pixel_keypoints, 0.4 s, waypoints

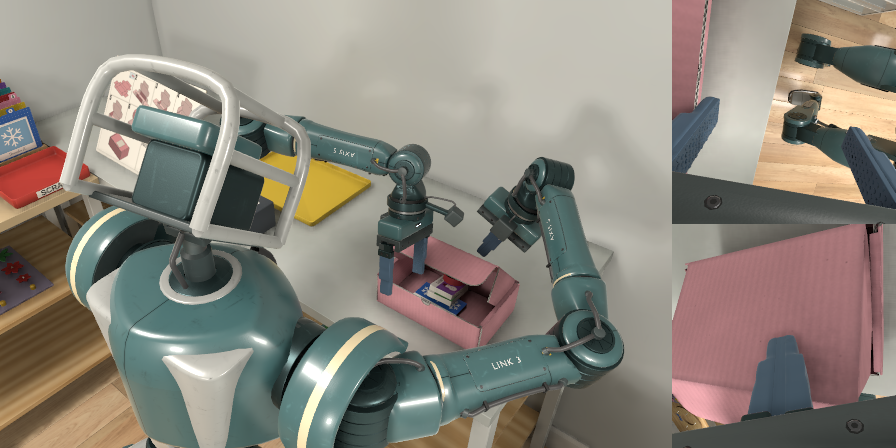R 285 47 1101, -31 58 75, 71 67 -22, 0. L 121 95 1040, -1 93 37, -63 28 -72, 96. Base. Camera 882, -2 -80 -60

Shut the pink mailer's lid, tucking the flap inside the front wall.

R681482499641532500651545499 L569495512548605513583570511 B500500500
